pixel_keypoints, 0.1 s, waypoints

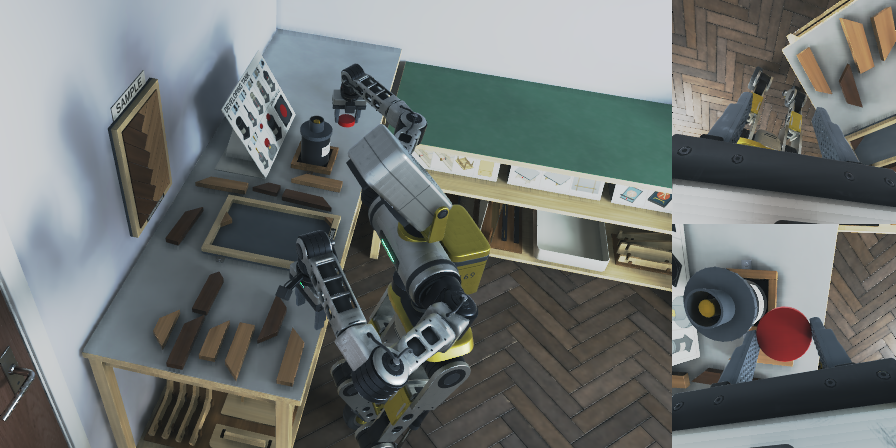R 37 -364 2273, -8 52 85, 100 0 10, 58. L -59 199 1483, -7 73 69, -55 -60 58, 69. Base. Camera 1506, 6 -73 -68

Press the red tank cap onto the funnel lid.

R504303503491339504511339503 L475576501463610500484650500 B500500500
